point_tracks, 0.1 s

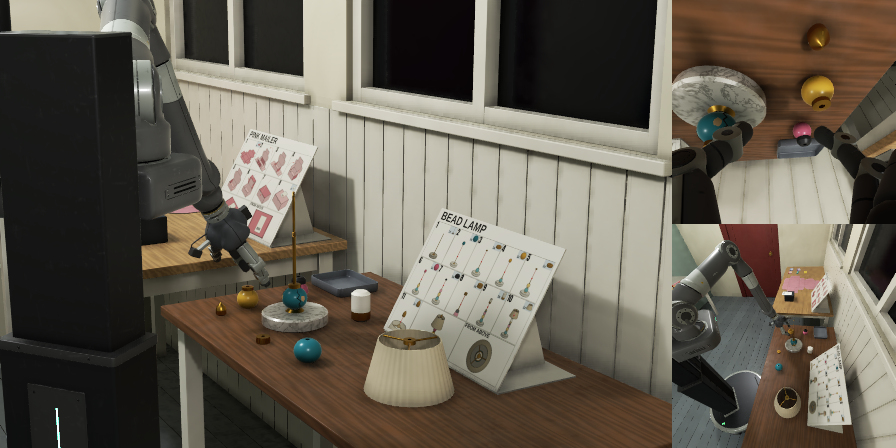R -193 108 2369, 40 74 55, -53 -30 79, 71, tips 0 -48 175, 30 124 157, 0 46 178, -30 124 157. Base. Camera 749, 0 -97 -23
0: (228.2, 232.0, 2.303)
1: (261.0, 276.7, 2.333)
2: (242.7, 263.4, 2.405)
3: (0.000, -0.048, 0.175)
4: (0.030, 0.124, 0.157)
5: (0.000, 0.046, 0.178)
6: (-0.030, 0.124, 0.157)
base: (0.000, 0.000, 0.000)

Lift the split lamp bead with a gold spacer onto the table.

0: (234.4, 237.6, 2.256)
1: (267.6, 282.0, 2.295)
2: (244.2, 269.1, 2.360)
3: (0.000, -0.049, 0.175)
